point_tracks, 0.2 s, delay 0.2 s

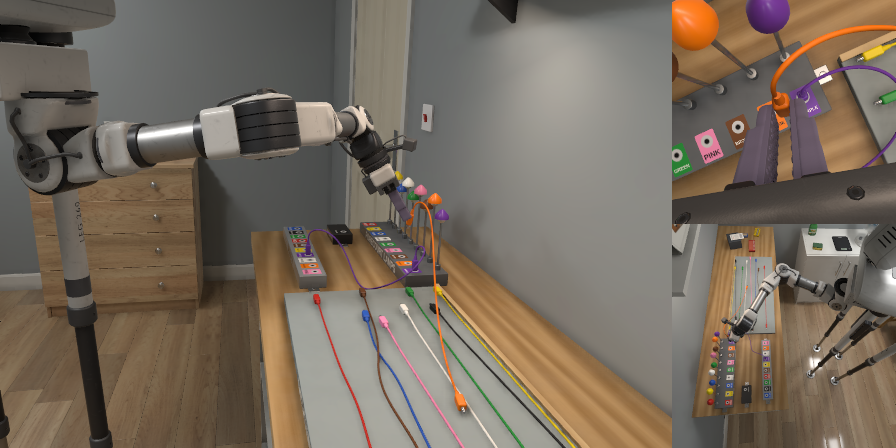R 152 -23 1127, 50 84 21, -4 27 -96, 11. Base. Camera 442, 3 -96 -28
0: (377.4, 166.0, 1.101)
1: (403.1, 211.0, 1.141)
2: (404.4, 214.5, 1.112)
base: (0.000, 0.000, 0.000)

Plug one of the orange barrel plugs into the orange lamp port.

0: (369.7, 198.3, 1.128)
1: (402.2, 233.3, 1.176)
2: (404.8, 235.8, 1.157)
